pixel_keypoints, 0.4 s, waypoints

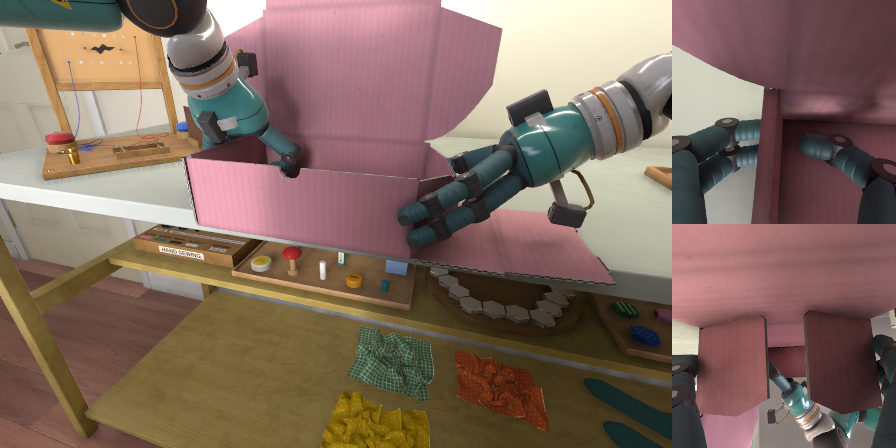R 91 -31 342, -82 33 46, -32 41 -86, 126, tips 0 -83 141, 12 83 141, -12 86 138. L -104 -75 453, 16 48 86, 95 16 -26, 24, tips 0 21 129, 12 -20 131, -12 -20 131. Base. Head 17 25. Camera 935, 0 -90 -43

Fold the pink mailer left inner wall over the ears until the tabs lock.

R707384503587430501576499500t500515506i500482507m500497501 L382333506437426514413421512t500500500i500501500m500501500 B500500500 E499500
